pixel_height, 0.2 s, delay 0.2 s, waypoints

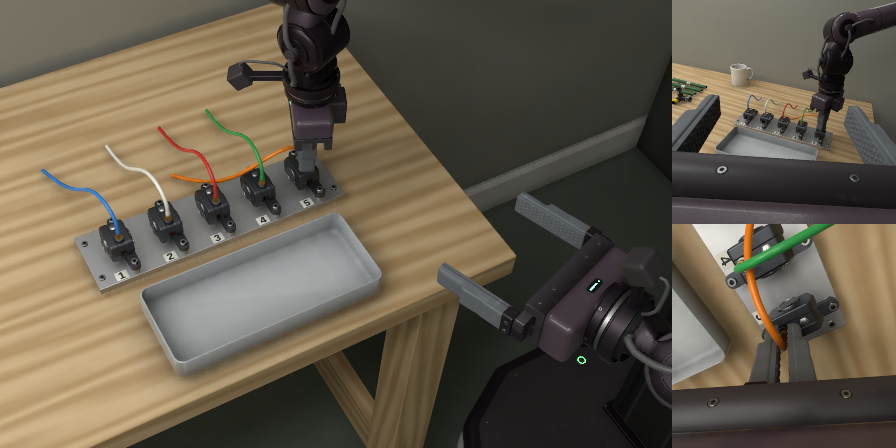R 16 1015 934, -1 100 0, -12 0 99, 7. L 184 752 596, -74 7 67, 67 2 74, 110. Camera 1084, 4 78 63, 100 -5 0

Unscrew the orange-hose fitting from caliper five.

R306157069500500500517 L490240333500500500500
